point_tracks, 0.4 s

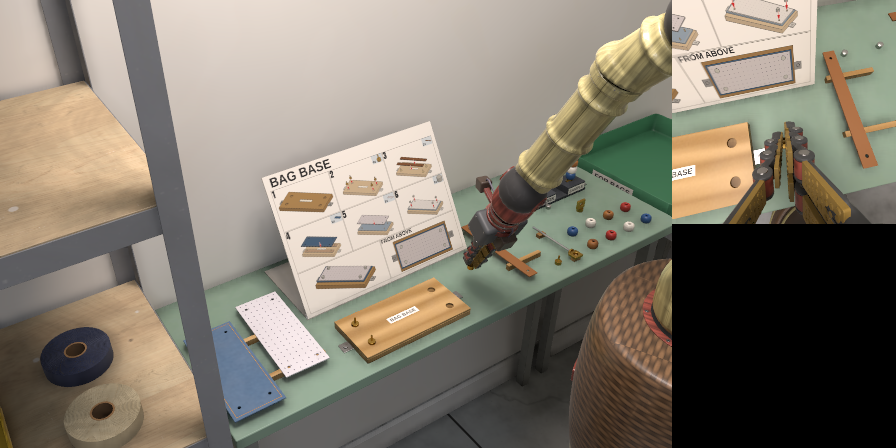R 281 67 1461, -15 46 88, 93 -25 28, 2. Base. Camera 975, -4 -82 -57
0: (491.2, 229.5, 1.356)
1: (466.8, 257.1, 1.458)
2: (476.1, 254.3, 1.464)
base: (0.000, 0.000, 0.000)

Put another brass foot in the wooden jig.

0: (470.9, 256.6, 1.306)
1: (448.0, 283.0, 1.408)
2: (457.0, 280.5, 1.414)
